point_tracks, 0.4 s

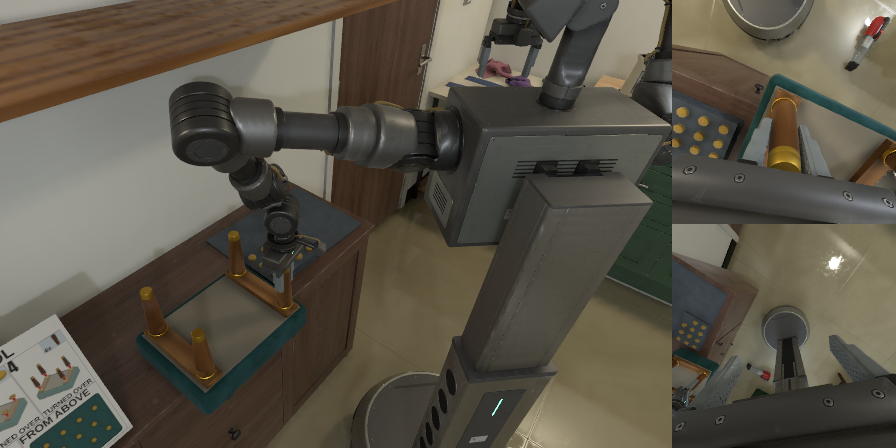R 424 -385 1115, -6 77 64, 99 -4 14, 110. L -126 139 1068, -6 77 64, -43 56 -71, 32. Base. Camera 970, 6 -77 -64
0: (518.3, 20.5, 1.039)
1: (478.5, 70.5, 1.106)
2: (526.6, 71.1, 1.124)
10: (282.1, 243.9, 0.992)
11: (277.2, 287.5, 1.050)
12: (288.3, 273.6, 1.087)
base: (0.000, 0.000, 0.000)

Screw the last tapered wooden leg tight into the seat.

0: (518.5, 20.5, 1.039)
1: (478.8, 70.6, 1.106)
2: (526.8, 71.1, 1.125)
10: (282.4, 243.7, 0.991)
11: (279.0, 280.7, 1.066)
12: (287.3, 279.8, 1.070)
